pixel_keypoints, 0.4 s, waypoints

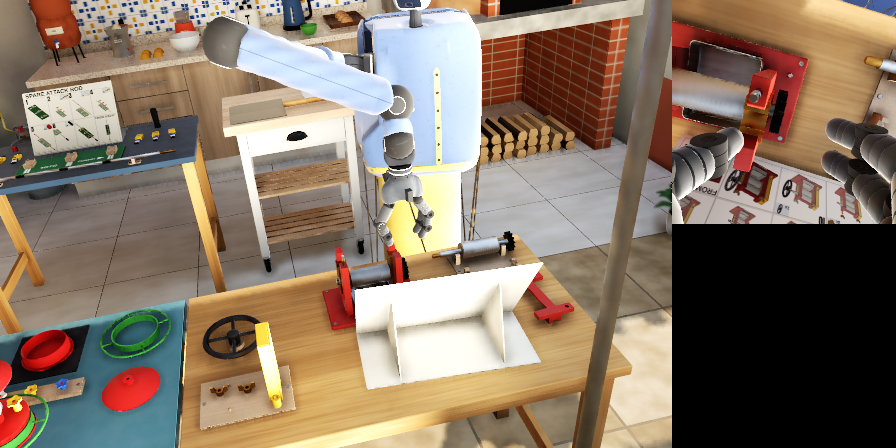R 182 27 1525, 11 85 52, 92 -28 26, 68, tips 0 -46 177, 15 44 178, -15 44 178. Base. Camera 1039, -11 -85 -52

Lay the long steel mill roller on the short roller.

R593447533584516522604492542t500500500i500500500m500501500 B500500500
